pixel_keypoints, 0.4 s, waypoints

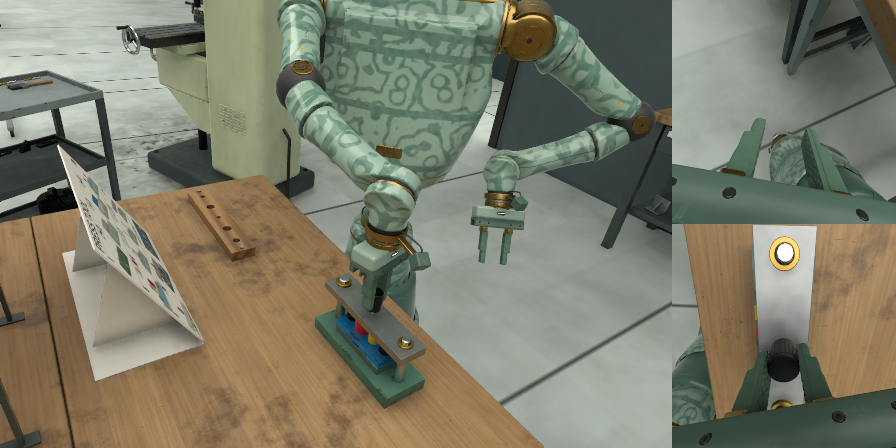R 68 130 864, -10 85 51, -67 32 -67, 27. L 367 81 1142, -10 99 6, -100 -10 2, 39. Base. Camera 699, 8 -85 -52

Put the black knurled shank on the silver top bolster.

R547525500547606491527612509 L660474500 B500500500
